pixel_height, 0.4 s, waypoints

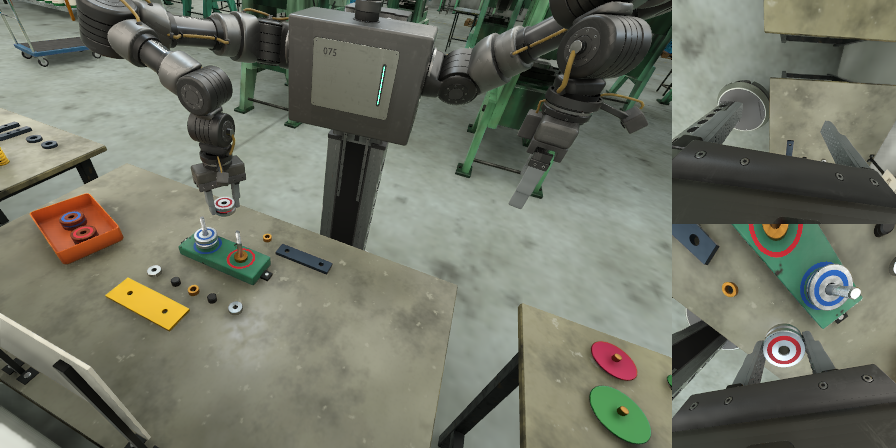R -233 524 650, 0 100 0, -81 0 -59, 51. L 348 274 460, 0 100 0, -54 0 -84, 110. Base. Camera 612, 6 65 76, 100 -10 0

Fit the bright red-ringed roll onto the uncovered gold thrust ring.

R236217152500500500490 L523183338 B500500500
